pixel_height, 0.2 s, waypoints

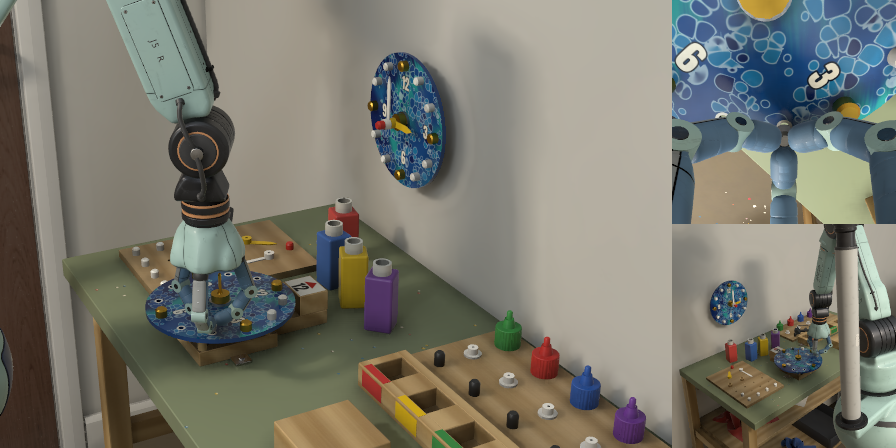R -156 708 1269, 1 100 0, 78 0 -62, 6, tips 0 -11 133, 9 7 134, -9 5 132. Base. Camera 779, 0 41 91, 100 -1 0

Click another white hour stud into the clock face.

R211325069500500500504t500518484i476485475m524487477 B500500500
